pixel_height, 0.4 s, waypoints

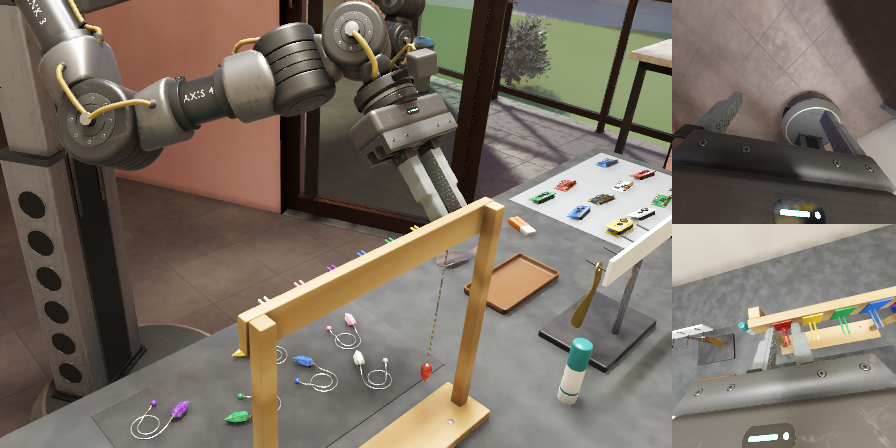R 131 314 598, 48 70 -53, -74 0 -68, 21. L 138 529 1418, 0 100 0, -26 0 -97, 110. Base. Camera 609, 2 49 87, 100 -4 0

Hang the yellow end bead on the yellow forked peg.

R421193298499499500500 B500500500
